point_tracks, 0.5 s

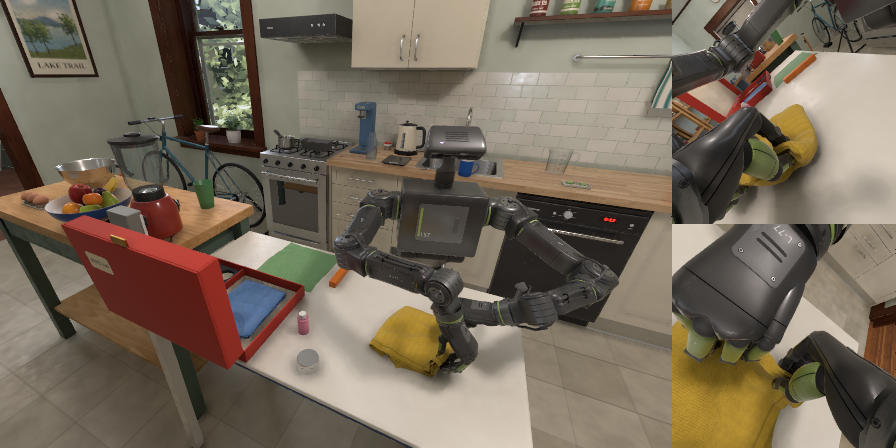R 271 334 746, -29 78 56, 83 49 -26, 2, tips 16 34 125, 21 53 126, 3 51 126, -13 47 122, -28 49 109. L 322 285 834, -30 77 57, 82 51 -26, 2, tips 15 -34 124, 21 -52 126, 6 -52 126, -13 -45 120, -28 -49 109. Base. Camera 1469, 1 -89 -45
0: (470.3, 329.4, 0.679)
1: (440.1, 354.7, 0.749)
2: (448.4, 360.2, 0.743)
3: (0.016, 0.034, 0.125)
4: (0.021, 0.053, 0.126)
5: (0.003, 0.051, 0.126)
6: (-0.013, 0.047, 0.122)
7: (-0.028, 0.049, 0.109)
10: (475.1, 298.3, 0.766)
11: (454.5, 327.8, 0.831)
12: (447.1, 323.0, 0.837)
13: (0.015, -0.034, 0.124)
14: (0.021, -0.052, 0.126)
15: (0.006, -0.052, 0.126)
16: (-0.013, -0.045, 0.120)
17: (-0.028, -0.049, 0.109)
base: (0.000, 0.000, 0.000)

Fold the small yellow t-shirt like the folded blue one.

0: (474.4, 336.5, 0.682)
1: (442.5, 359.8, 0.753)
2: (449.7, 364.9, 0.748)
3: (0.022, 0.081, 0.097)
4: (0.019, 0.027, 0.112)
5: (0.005, 0.036, 0.118)
6: (-0.013, 0.048, 0.122)
10: (478.9, 304.5, 0.769)
11: (455.7, 332.1, 0.836)
12: (449.3, 327.7, 0.840)
13: (0.021, -0.077, 0.099)
14: (0.018, -0.024, 0.111)
15: (0.005, -0.038, 0.118)
16: (-0.012, -0.041, 0.118)
17: (-0.028, -0.050, 0.109)
